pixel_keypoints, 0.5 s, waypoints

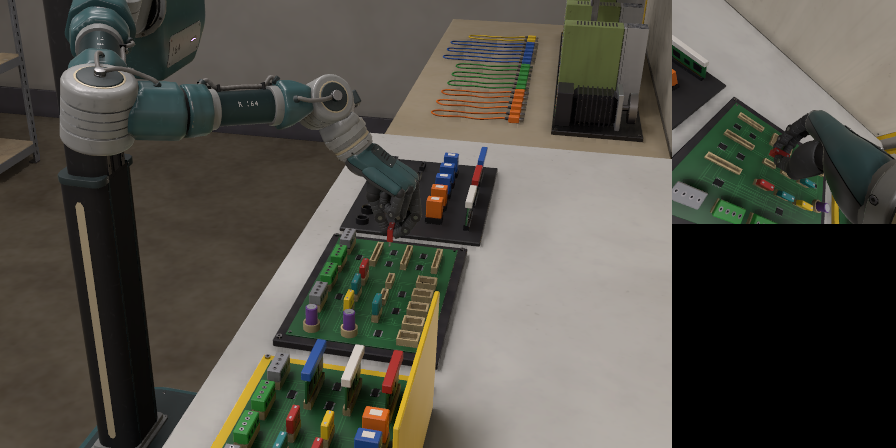R 86 4 1343, 0 90 44, 97 11 -23, 3, tips 15 37 124, 24 55 126, 6 56 125, -10 43 56, -22 42 51. Base. Camera 697, 0 -90 -44

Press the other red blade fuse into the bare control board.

R551461466542569467555571468t503523490i497486494m499489495r500500500l500500500 B500500500
